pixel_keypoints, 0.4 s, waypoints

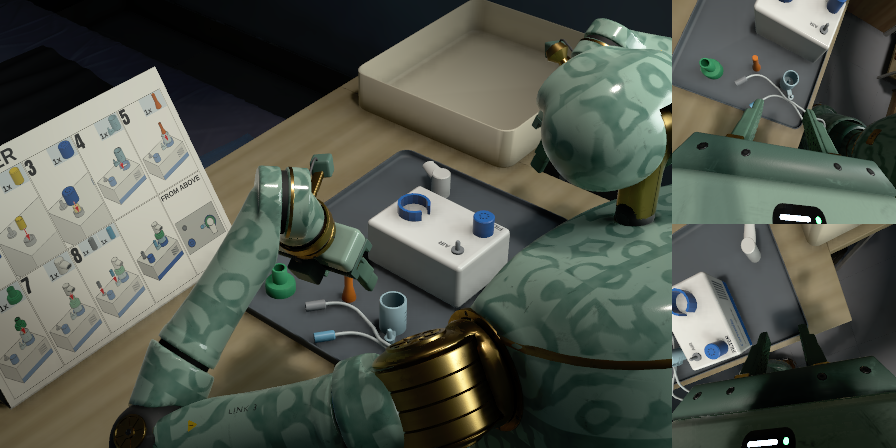R 309 -97 1605, -20 59 79, 79 -38 48, 40. L 13 61 1399, 35 41 84, 84 25 -47, 56. Base. Camera 1053, -2 -79 -61

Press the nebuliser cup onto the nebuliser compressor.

R744312501698407501728385501 L537511571578602564529572561 B500500500
